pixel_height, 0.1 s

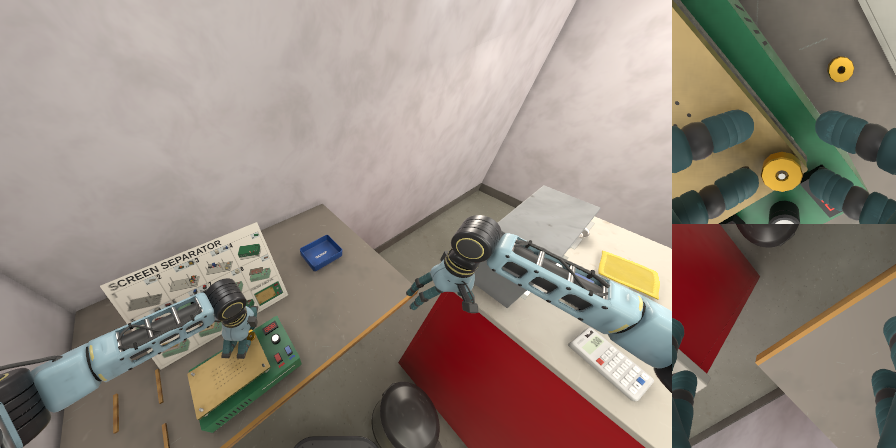R 257 521 282, 0 100 0, -100 0 0, 112, tips 19 -66 131, 19 66 131, -19 66 131, -19 -66 131. L -263 678 248, -10 100 0, 1 0 100, 29, tips 18 23 109, 19 -22 109, -19 -22 109, -19 22 109. Base. Head 0 43. Camera 776, 0 68 73, 100 0 0

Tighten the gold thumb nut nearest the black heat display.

R437298255500500500500t500500500i500500500m500500500r500500500 L243339100500435500501t500500500i500500500m500500500r500500500 B500500500
